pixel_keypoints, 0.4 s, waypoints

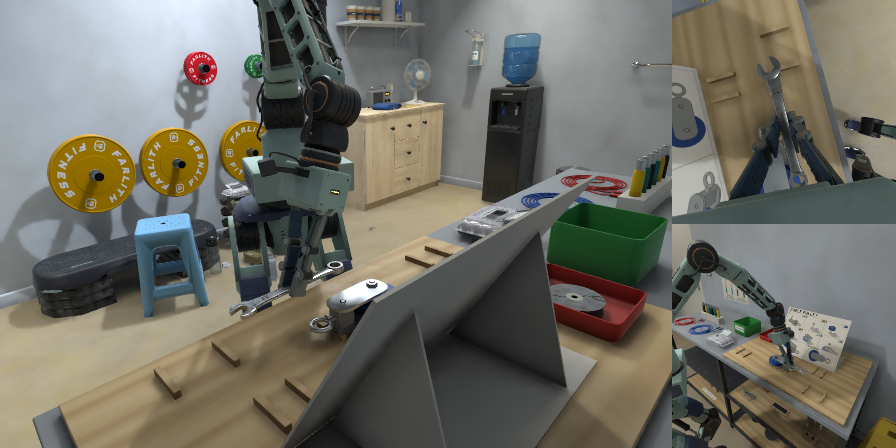R -67 90 685, -22 97 11, -68 -23 70, 17. Base. Camera 424, -4 -94 -35

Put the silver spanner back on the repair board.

R404519418392642427385633413 B500500500
